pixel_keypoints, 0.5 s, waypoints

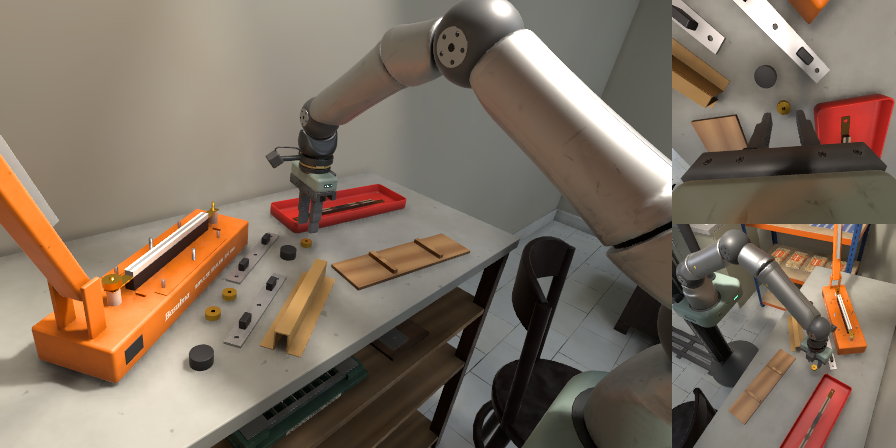R -59 -3 895, -13 88 45, -53 -44 72, 34. Base. Camera 465, 13 -88 -45

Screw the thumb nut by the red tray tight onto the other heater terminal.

R473447520476532522463514521 B500500500
